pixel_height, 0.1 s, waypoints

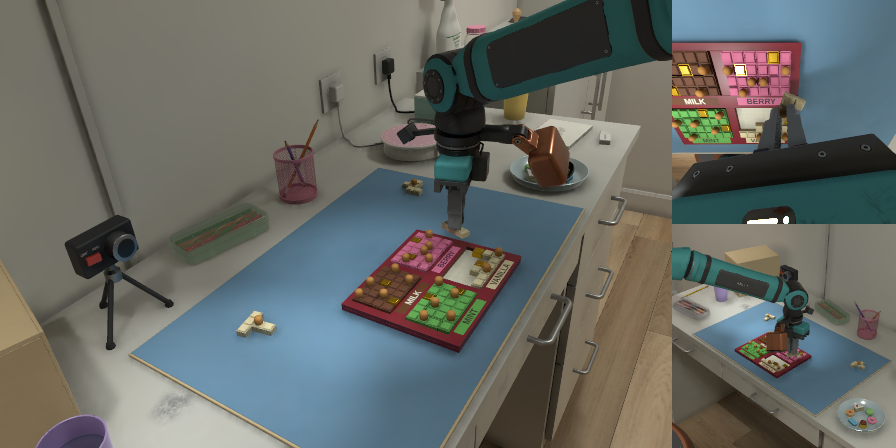R 153 453 773, 0 100 1, 37 0 93, 10. Camera 527, -4 50 87, 100 9 0

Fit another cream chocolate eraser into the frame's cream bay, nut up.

R457246068499463499491
